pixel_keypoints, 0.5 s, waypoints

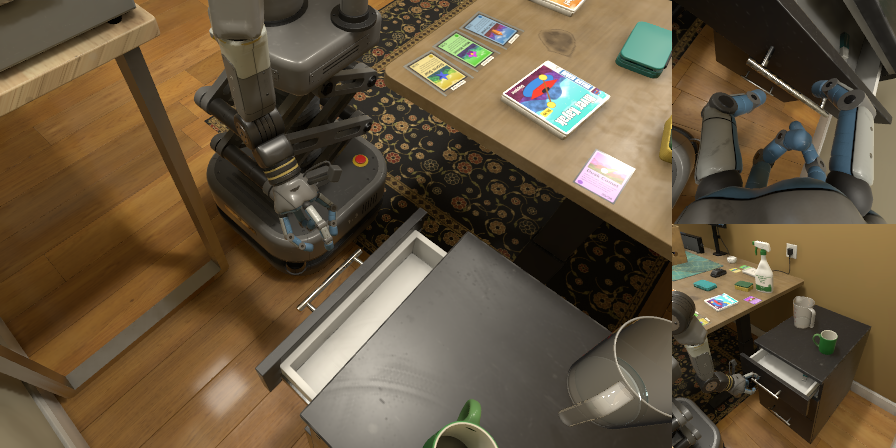R -35 29 806, 41 86 31, -80 50 -34, 39, tips 0 -34 123, 46 0 123, 0 18 123, 17 0 79. Camera 769, 2 -54 -84

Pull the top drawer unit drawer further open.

R453450529494520528466547527i500500500m500500501r500500500
